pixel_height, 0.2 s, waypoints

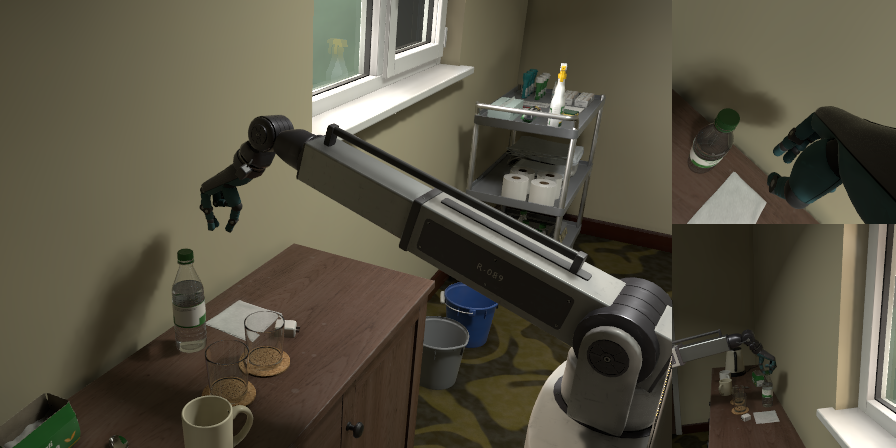R -219 559 1255, 1 100 -1, -93 1 37, 20, tips 15 30 122, 24 65 123, 6 65 123, -9 31 78, -18 32 70. Camera 806, 1 40 92, 100 -3 0

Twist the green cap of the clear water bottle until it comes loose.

R211226249501536501499t500500500i500500500m500500500r500500500l500500501
